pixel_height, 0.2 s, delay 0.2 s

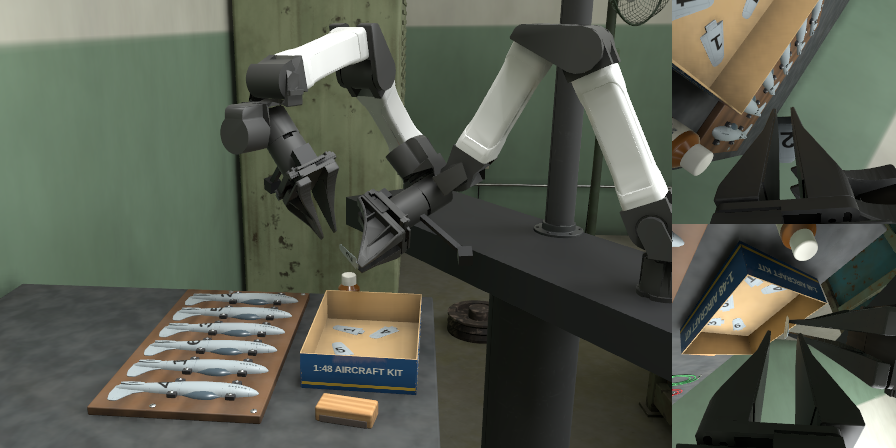R -20 316 1059, 51 77 -38, 83 -31 47, 21. L 41 358 1012, -81 37 -46, -3 -81 -59, 11. Camera 458, 0 28 96, 100 1 0

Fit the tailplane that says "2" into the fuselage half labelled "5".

R338241126499501500501 L364263100500500500498
